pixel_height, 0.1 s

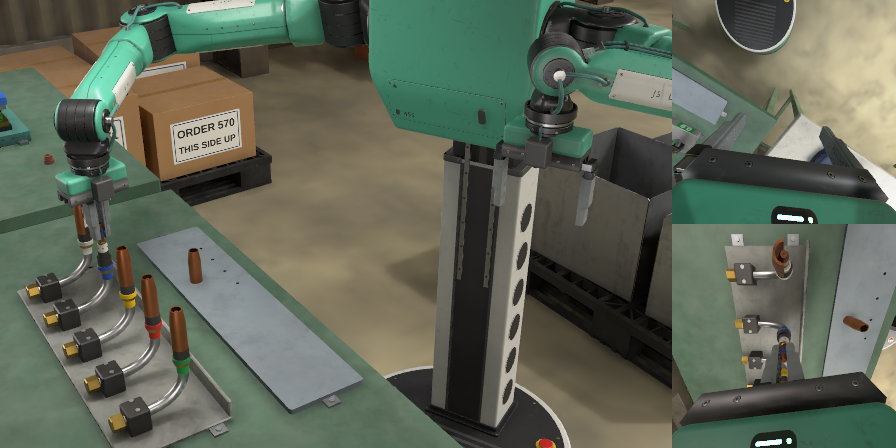R -423 719 1327, 0 100 0, 73 0 69, 9. L 286 553 1086, 0 100 0, 85 0 -52, 110. Base. Camera 884, 0 47 88, 100 1 0

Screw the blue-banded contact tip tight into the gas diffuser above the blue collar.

R099230165500544500491 B500500500
